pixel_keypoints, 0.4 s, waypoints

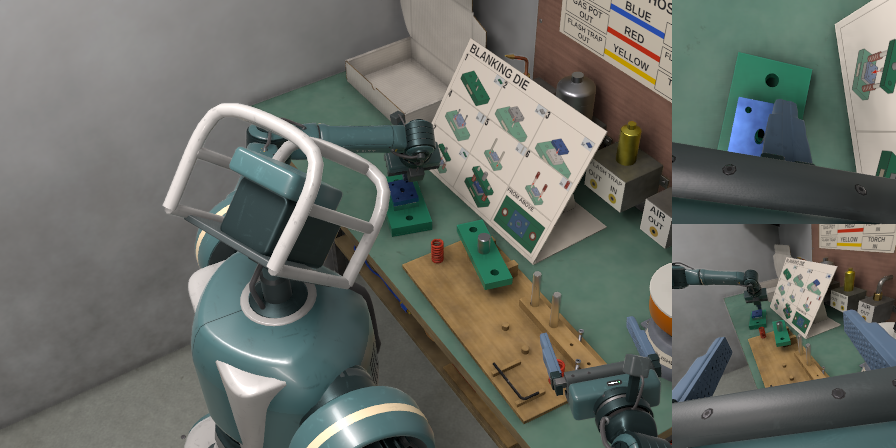R 352 155 1179, -7 -62 78, 98 -20 -7, 110. L 159 -110 1884, -3 29 96, 98 -16 8, 0. Base. Camera 1275, -9 -73 -67

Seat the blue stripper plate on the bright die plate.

R779765500 L573403509573435507565437508
